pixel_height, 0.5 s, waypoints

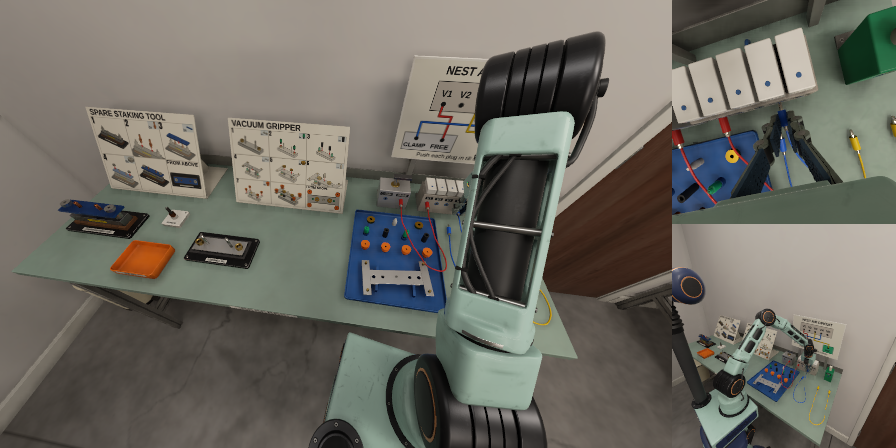R 427 584 510, 3 96 26, 99 1 -15, 13. Base. Camera 650, 0 79 61, 100 0 0

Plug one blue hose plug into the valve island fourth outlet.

R458205065500500500488
